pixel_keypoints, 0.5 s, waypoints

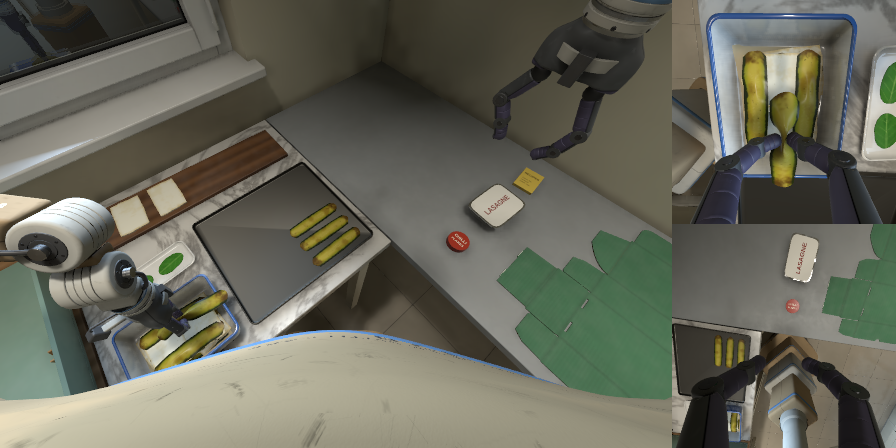R 270 -122 385, 0 50 87, 73 60 -34, 41, tips 0 -29 146, 0 28 147. L -327 198 552, -3 53 85, -70 -62 36, 4, tips 0 11 145, 0 -10 145. Base. Head 0 60. Camera 664, 0 -50 -87

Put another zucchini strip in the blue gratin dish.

R750245500661359502704391498t500500500i500500500 L295654523328665517332675522t500494498i500510497 B500500500 E500499
